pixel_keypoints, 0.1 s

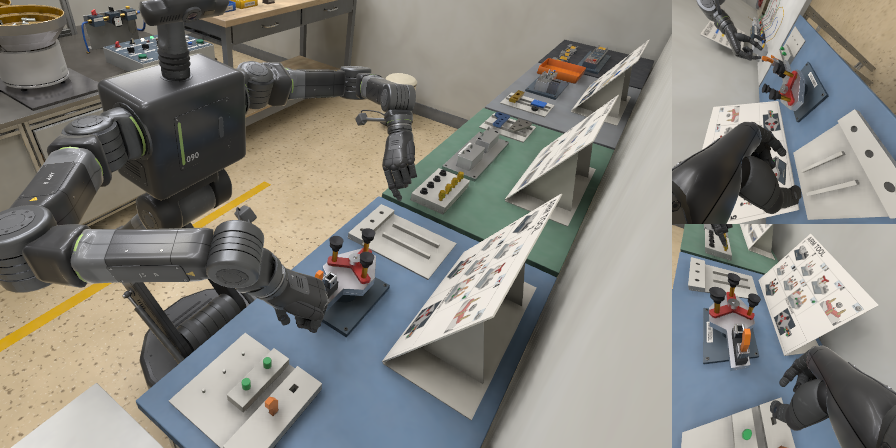R -67 162 756, -16 70 70, 97 -3 26, 12, tips 15 28 125, 15 66 126, 7 44 72, -10 40 66, -22 39 59. L 164 -87 1093, 33 82 47, 36 -57 74, 29, tips 15 -16 125, 15 -77 125, 7 -43 74, -10 -40 66, -22 -39 59. Base. Camera 1613, 7 -77 -63

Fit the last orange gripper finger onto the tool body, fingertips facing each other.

R456608477444670482459673473t500501500i500499500m500500501r500500500l500500500 L551382500567438502562455497t500500500i500500499m500499500r500501500l500500500 B500500500
